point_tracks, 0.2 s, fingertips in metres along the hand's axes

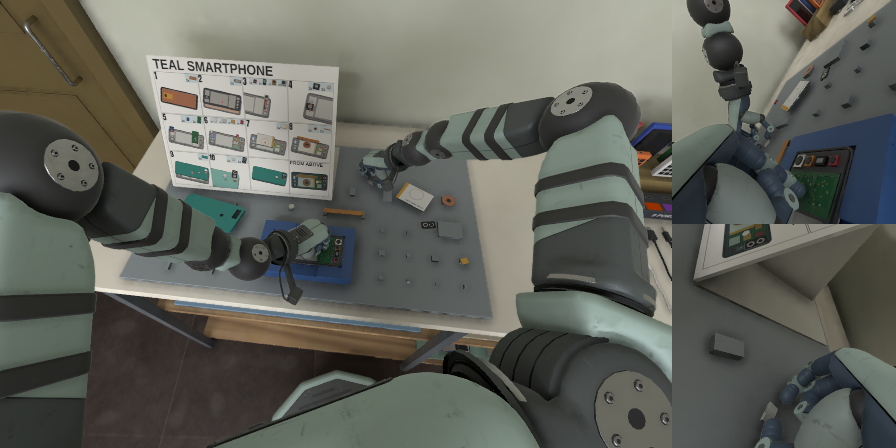R 94 -114 800, 0 53 85, -69 -62 38, 8, tips 14 25 91, 15 54 91, 5 36 62, -8 34 56. L -27 50 650, 23 33 92, -67 74 -10, 0, tips 18 -37 67, 14 -40 105, 5 -36 62, -8 -33 56. Base. Head -18 57. Camera 629, 0 -54 -84
0: (375.6, 146.7, 0.698)
1: (374.2, 183.2, 0.795)
2: (366.5, 177.3, 0.806)
3 thumb: (0.014, 0.025, 0.091)
4 index: (0.015, 0.054, 0.091)
5 middle: (0.005, 0.036, 0.062)
6 ring: (-0.008, 0.034, 0.056)
10: (305.1, 228.7, 0.540)
11: (319.6, 249.3, 0.649)
12: (325.8, 242.5, 0.651)
13 thumb: (0.018, -0.037, 0.067)
14 index: (0.014, -0.040, 0.105)
15 middle: (0.005, -0.036, 0.062)
16 ring: (-0.008, -0.033, 0.056)
base: (0.000, 0.000, 0.000)
head: (-0.310, 1.001)

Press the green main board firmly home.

0: (375.9, 146.8, 0.697)
1: (374.5, 183.4, 0.793)
2: (366.7, 177.3, 0.804)
4 index: (0.015, 0.055, 0.091)
6 ring: (-0.008, 0.034, 0.055)
10: (305.4, 229.9, 0.540)
11: (319.5, 250.4, 0.649)
12: (325.8, 243.5, 0.651)
13 thumb: (0.018, -0.037, 0.068)
14 index: (0.014, -0.042, 0.105)
head: (-0.307, 1.000)
